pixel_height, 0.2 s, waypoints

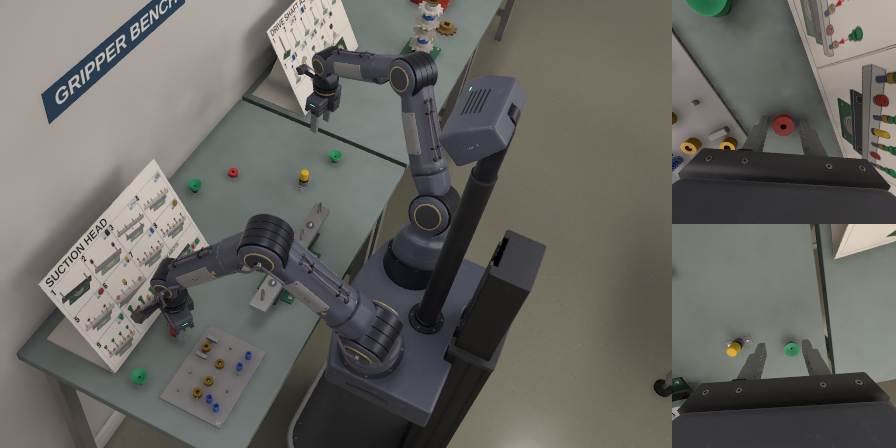R 122 1438 1533, 0 100 1, 57 -1 82, 51. L -209 1556 892, 0 100 0, -57 0 82, 44. Base. Camera 1571, 9 77 63, 99 -12 0

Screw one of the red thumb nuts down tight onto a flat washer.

R319122133 L175329015500500500460 B500500500
